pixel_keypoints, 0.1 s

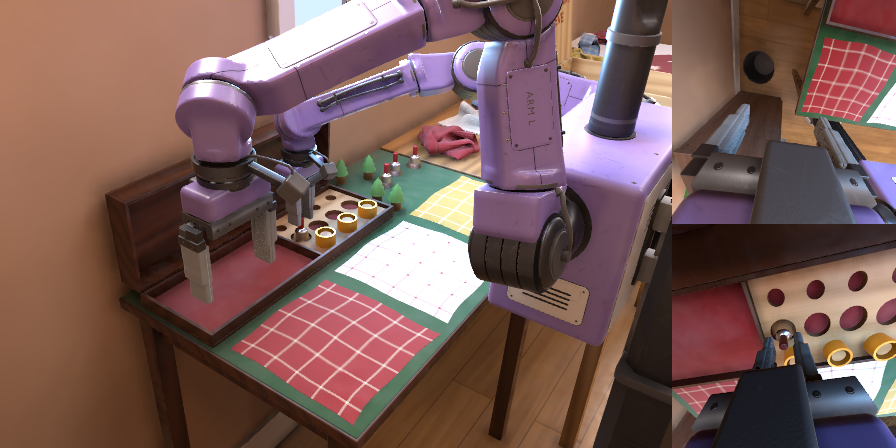R -72 -18 1257, -1 86 51, 61 -40 69, 28. L -122 55 741, -1 86 51, 61 -40 69, 94. Base. Camera 692, 0 -86 -51

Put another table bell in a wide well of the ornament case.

R469382501462470501477457501 L390433500 B500500500
